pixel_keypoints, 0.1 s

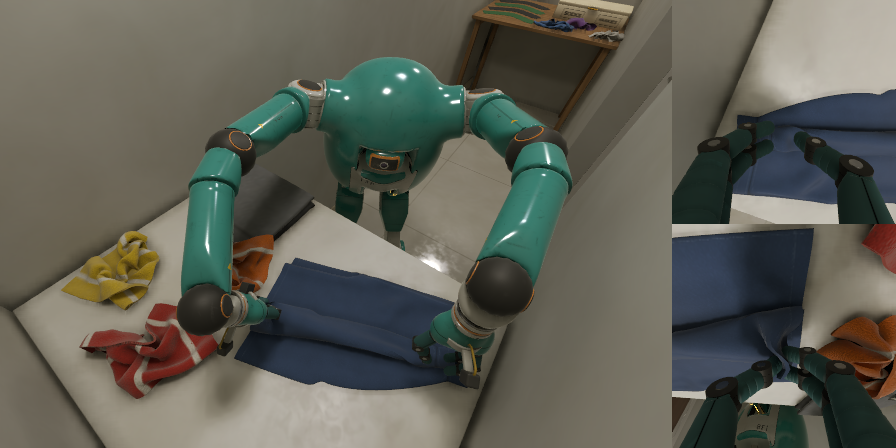R -157 180 662, 13 25 96, -95 -24 19, 0, tips 0 -9 145, 12 5 145, -12 3 145. L 183 242 544, -8 71 70, -97 -21 10, 21, tips 0 20 146, 12 -18 147, -12 -19 147. Base. Camera 1490, 2 -65 -76

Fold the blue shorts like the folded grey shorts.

R402622506t500526484i500482490m500481490 L626655500589697501615707500t500500500i500500500m500500500 B500500500
